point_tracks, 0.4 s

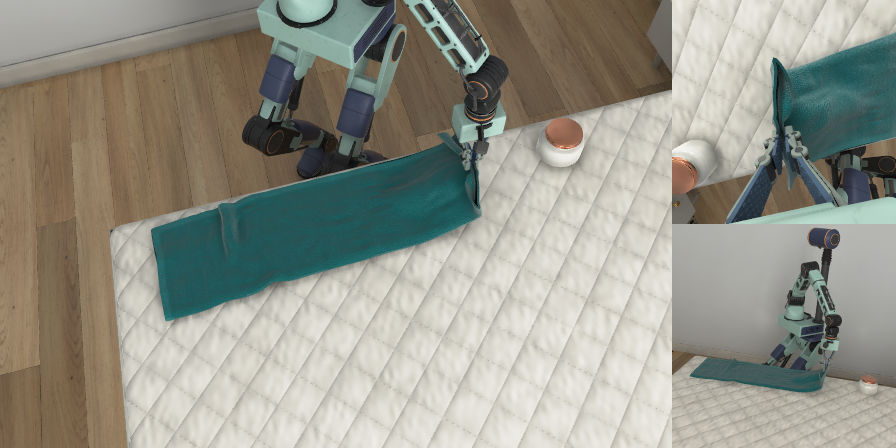R 306 -144 1531, 7 47 88, -97 23 -5, 6. Camera 2039, -8 -48 -88
0: (475.7, 127.8, 1.426)
1: (475.3, 158.1, 1.532)
2: (464.2, 160.7, 1.530)

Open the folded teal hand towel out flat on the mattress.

0: (484.4, 141.3, 1.479)
1: (483.5, 169.9, 1.584)
2: (473.6, 172.3, 1.583)
